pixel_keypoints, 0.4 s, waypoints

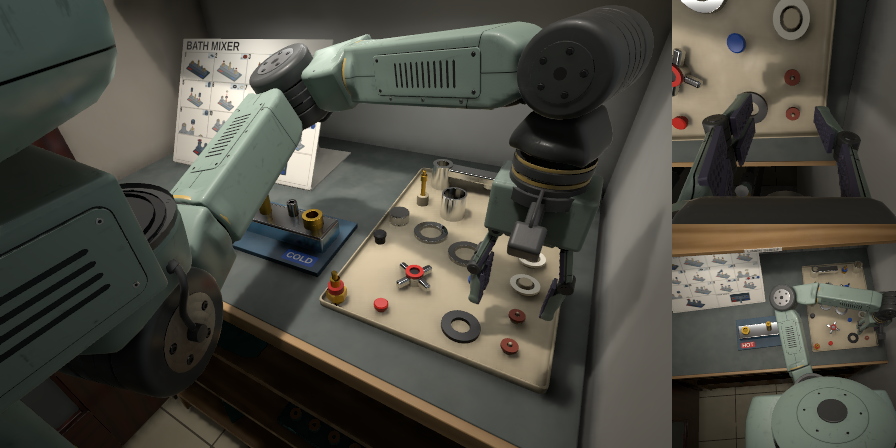R 202 78 419, 8 80 59, 83 27 -48, 61. Base. Camera 403, -9 -80 -59

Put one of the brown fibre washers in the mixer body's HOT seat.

R710489582665598549706619590 B500500500
